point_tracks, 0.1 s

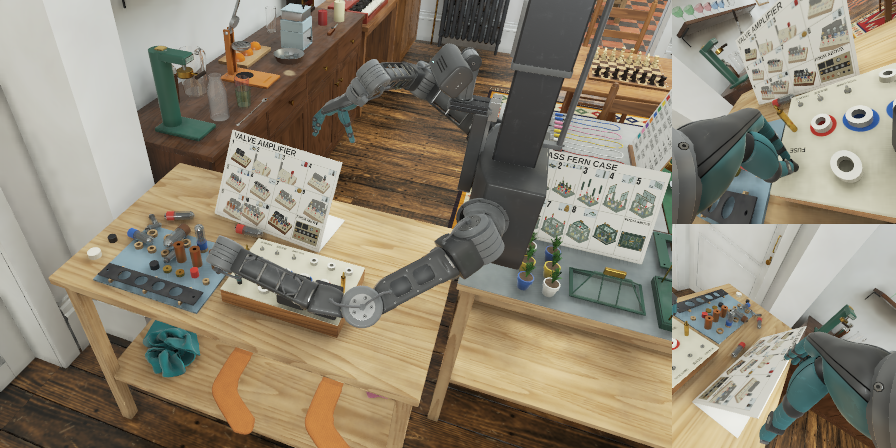R -7 -267 1513, -3 77 63, -94 -24 25, 96, tips 15 -12 123, 21 106 124, 4 106 125, -13 107 122. L -278 145 1433, -3 73 68, 16 67 -72, 0, tips 15 -38 124, 16 -55 125, 6 -45 66, -10 -42 58. Base. Camera 1936, 3 -77 -63
0: (333.8, 97.2, 1.437)
1: (351.0, 138.1, 1.498)
2: (314.8, 130.6, 1.527)
3: (0.015, -0.012, 0.123)
4: (0.021, 0.106, 0.124)
5: (0.004, 0.106, 0.125)
6: (-0.013, 0.107, 0.122)
10: (233.1, 244.3, 1.351)
11: (237.7, 276.6, 1.426)
12: (237.5, 271.4, 1.440)
13: (0.015, -0.038, 0.124)
14: (0.016, -0.055, 0.125)
15: (0.006, -0.045, 0.066)
16: (-0.010, -0.042, 0.058)
base: (0.000, 0.000, 0.000)

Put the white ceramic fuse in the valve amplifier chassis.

0: (333.8, 97.2, 1.437)
1: (351.0, 138.1, 1.498)
2: (314.9, 130.6, 1.527)
10: (233.1, 244.4, 1.352)
11: (237.7, 276.9, 1.425)
12: (237.6, 271.3, 1.441)
13: (0.015, -0.034, 0.124)
14: (0.016, -0.059, 0.125)
16: (-0.010, -0.042, 0.059)
